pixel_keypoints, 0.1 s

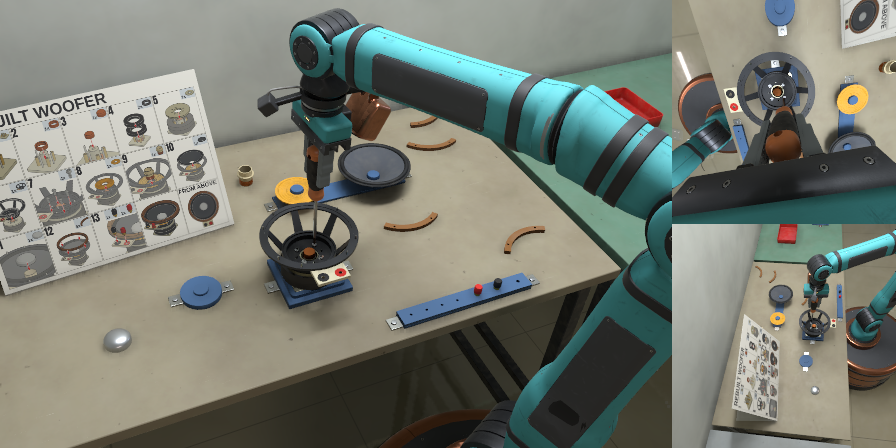R -31 -83 1123, -8 76 64, -48 -59 64, 33. Camera 901, 3 -75 -66

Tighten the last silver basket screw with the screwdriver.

R483324503491427510468414493
